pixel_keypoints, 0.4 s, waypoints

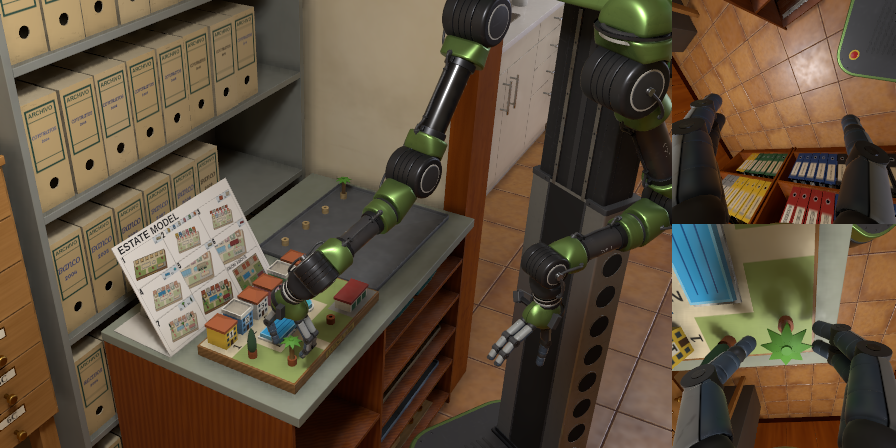R -105 277 1899, -1 86 52, 87 26 -42, 62, tips 0 -40 146, 12 39 147, -12 39 146. L 397 292 1780, -38 88 28, 79 14 60, 126, tips 0 75 145, 12 -74 147, -12 -74 147. Base. Camera 2095, 0 -85 -52

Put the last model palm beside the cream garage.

R453587492438642493471659491t500500500i500500500m500500500 L705629500702701500658696500 B500500500
